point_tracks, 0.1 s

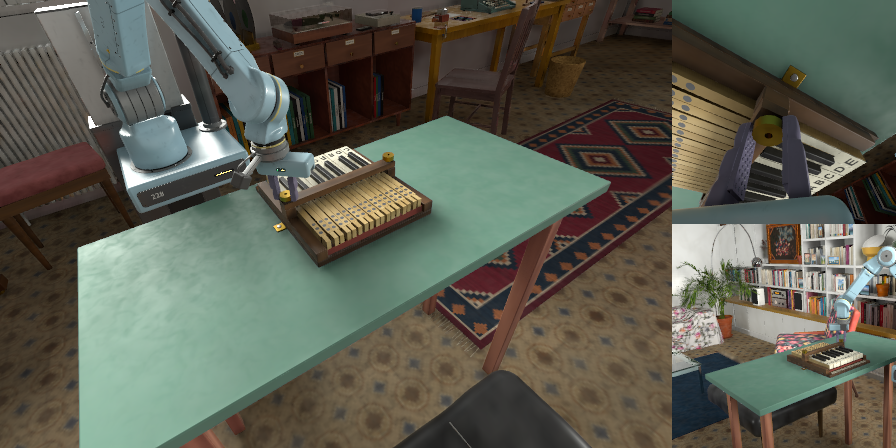R -115 -63 708, 8 77 64, -96 -11 24, 25. Base. Camera 479, -8 -77 -63
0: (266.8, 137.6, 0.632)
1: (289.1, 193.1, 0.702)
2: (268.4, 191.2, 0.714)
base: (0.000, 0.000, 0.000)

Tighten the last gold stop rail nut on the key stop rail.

0: (269.6, 136.6, 0.637)
1: (286.8, 194.2, 0.702)
2: (274.9, 187.8, 0.723)
